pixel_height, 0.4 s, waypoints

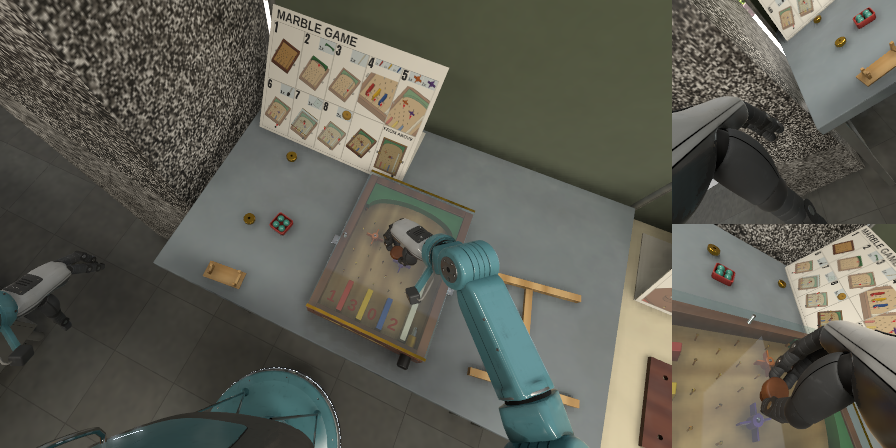R 139 715 245, -4 100 0, -44 -2 90, 20, tips 15 28 125, 24 63 126, 6 64 125. L -478 681 146, 0 100 0, -23 0 -97, 96, tips 15 12 123, 21 -106 124, 4 -106 125. Base. Camera 808, 1 92 40, 100 -1 0

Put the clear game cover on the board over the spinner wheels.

R396252085500500500485t503525492i498487496m500489495 L080293127 B500500500
